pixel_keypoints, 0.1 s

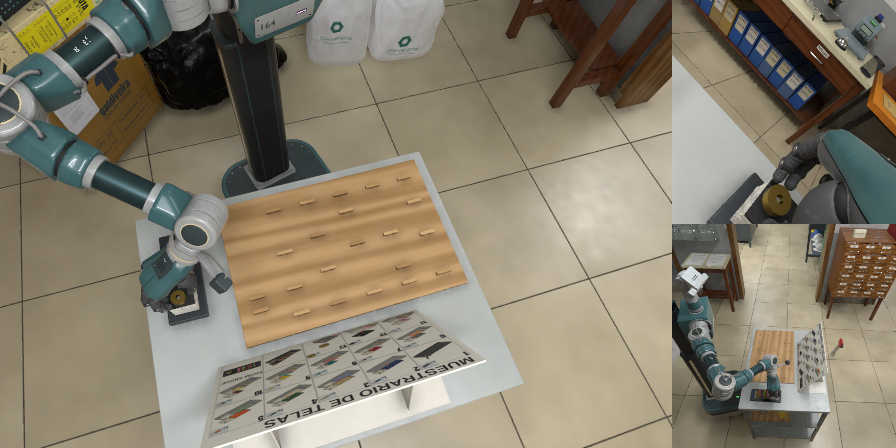R -306 140 879, -4 44 90, -85 45 -26, 34, tips 15 22 125, 23 71 126, 6 71 125, -10 40 66, -21 39 59. Base. Camera 946, 3 -43 -90

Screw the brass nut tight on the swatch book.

R322577501351588506331627495t500500500i500500500m500500500r500500499l500500500 B500500500
